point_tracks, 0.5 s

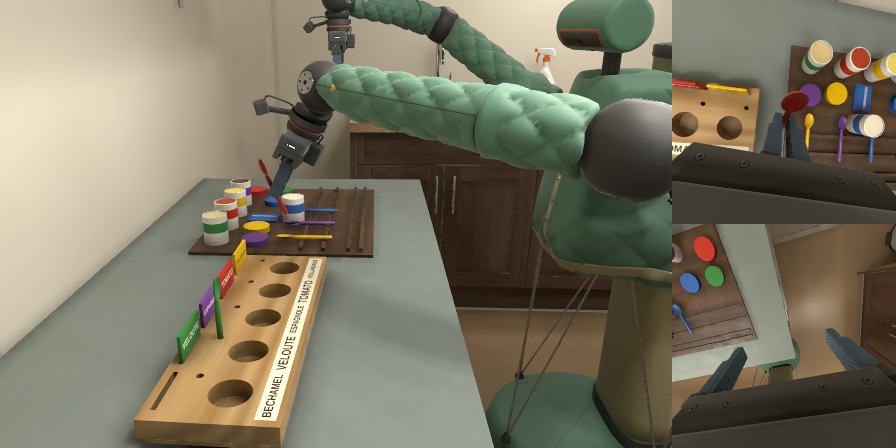R 8 -411 1555, 2 94 34, 7 -34 94, 110. L -109 -64 1031, -42 81 41, 19 -36 91, 7. Base. Camera 429, -1 -94 -34
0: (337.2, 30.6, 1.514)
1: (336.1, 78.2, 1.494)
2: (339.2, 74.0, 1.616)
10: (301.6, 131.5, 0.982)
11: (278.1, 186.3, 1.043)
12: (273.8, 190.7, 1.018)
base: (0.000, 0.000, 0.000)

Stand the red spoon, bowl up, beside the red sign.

0: (337.2, 30.6, 1.514)
1: (336.2, 78.2, 1.493)
2: (339.3, 74.0, 1.616)
10: (304.9, 177.6, 0.888)
11: (260.8, 222.6, 0.945)
12: (256.6, 226.7, 0.927)
